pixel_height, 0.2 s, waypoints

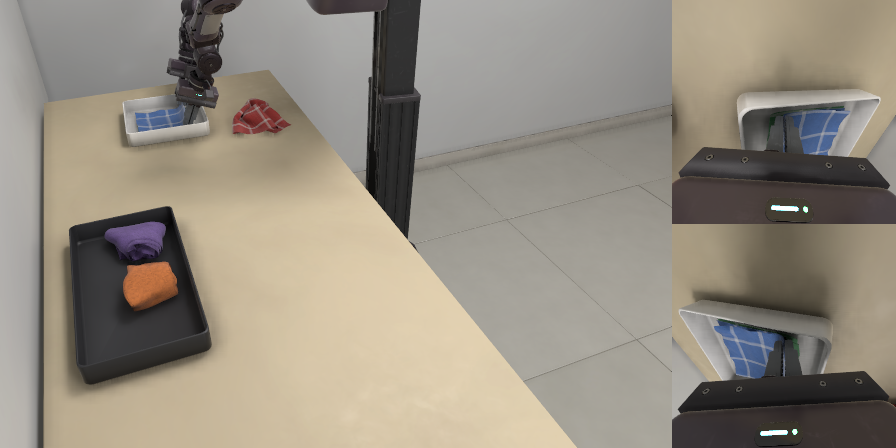R -480 767 1675, -24 90 -35, 85 37 37, 3. L -431 768 1534, -40 92 -1, -87 -38 -33, 2. Base. Camera 803, 0 60 80, 100 0 0

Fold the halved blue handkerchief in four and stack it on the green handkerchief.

R181100037500500500505 L187121036500500500506 B500500500
